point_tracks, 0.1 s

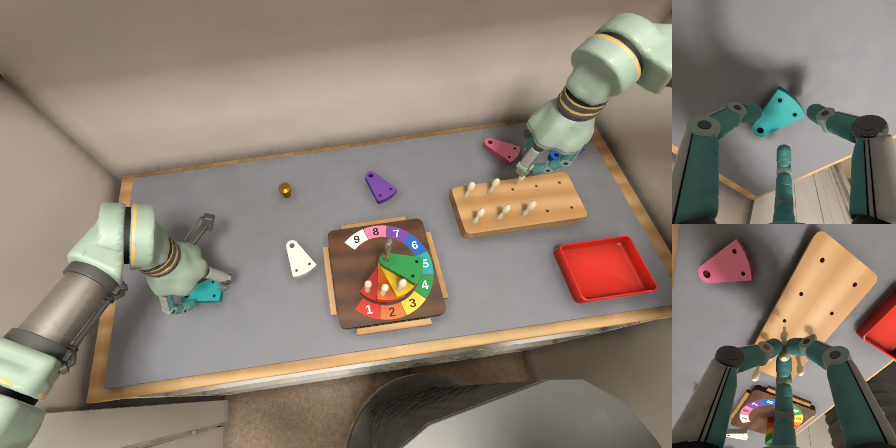R 364 -109 652, 5 43 90, 14 89 -43, 7, tips 0 -11 146, 10 5 146, -11 6 146. L -251 116 650, 5 43 90, 100 -2 -4, 55, tips 0 36 146, 31 -18 146, -31 -18 146. Base. Camera 683, -5 -43 -90
0: (564.2, 119.9, 0.543)
1: (526.6, 158.8, 0.657)
2: (532.0, 170.5, 0.646)
3: (0.000, -0.011, 0.146)
4: (0.010, 0.005, 0.146)
5: (-0.011, 0.006, 0.146)
10: (170.4, 264.4, 0.542)
11: (220.6, 284.9, 0.649)
12: (181.1, 285.6, 0.652)
13: (0.000, 0.036, 0.146)
14: (0.031, -0.018, 0.146)
15: (-0.031, -0.018, 0.146)
base: (0.000, 0.000, 0.000)

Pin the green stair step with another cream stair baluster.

0: (560.5, 117.6, 0.500)
1: (522.3, 161.3, 0.612)
2: (525.4, 170.7, 0.604)
3: (0.000, 0.001, 0.140)
4: (-0.005, -0.003, 0.136)
5: (0.005, -0.003, 0.136)
10: (170.6, 264.2, 0.542)
11: (220.8, 284.8, 0.649)
12: (181.2, 285.4, 0.652)
13: (0.000, 0.035, 0.146)
14: (0.031, -0.017, 0.146)
15: (-0.030, -0.018, 0.146)
